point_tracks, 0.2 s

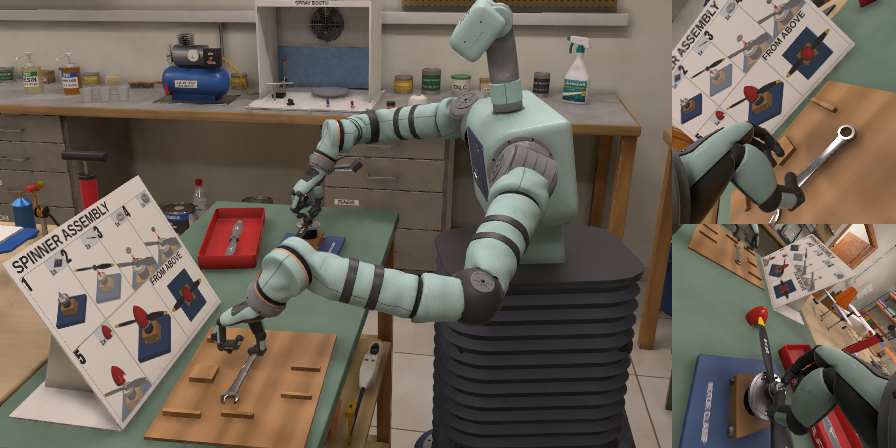R -67 -14 1677, 1 93 36, -83 22 -52, 3, tips 14 28 90, 15 50 92, 6 36 55. L -158 217 1198, 1 93 37, 98 7 -19, 14, tips 14 -21 90, 14 -58 92, 5 -37 62. Base. Camera 683, -1 -93 -36
0: (304.5, 167.1, 1.633)
1: (310.1, 215.8, 1.683)
2: (301.8, 217.8, 1.671)
3: (0.014, 0.028, 0.090)
4: (0.015, 0.050, 0.092)
5: (0.006, 0.036, 0.055)
10: (235.5, 289.4, 1.154)
11: (249.4, 355.5, 1.194)
12: (229.7, 353.4, 1.201)
13: (0.014, -0.021, 0.090)
14: (0.014, -0.058, 0.092)
15: (0.005, -0.037, 0.062)
base: (0.000, 0.000, 0.000)

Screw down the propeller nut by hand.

0: (305.1, 167.5, 1.634)
1: (310.6, 216.7, 1.680)
2: (302.1, 217.6, 1.675)
3: (0.016, 0.038, 0.085)
4: (0.018, 0.037, 0.084)
5: (0.005, 0.036, 0.054)
10: (235.3, 289.5, 1.154)
11: (249.3, 355.6, 1.194)
12: (229.5, 353.5, 1.201)
13: (0.014, -0.020, 0.090)
